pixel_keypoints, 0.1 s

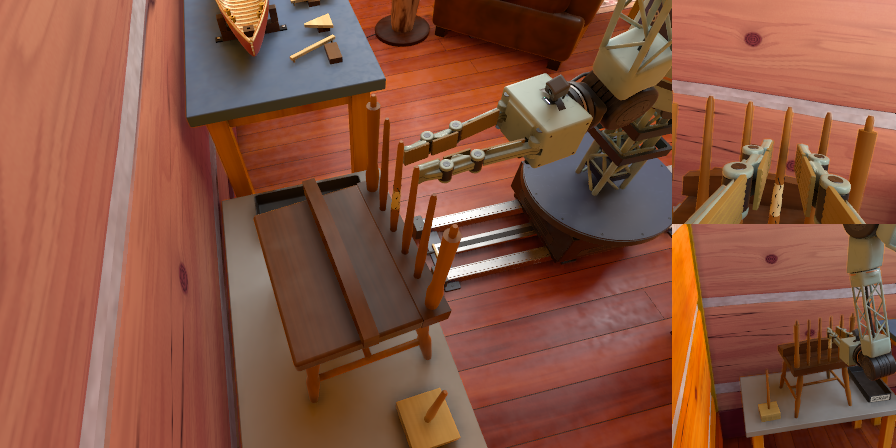R 136 -98 650, -94 33 -8, -32 -77 56, 30. Base. Camera 1398, -6 -57 -82

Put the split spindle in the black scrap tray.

R641376498578430498565396498 B500500500
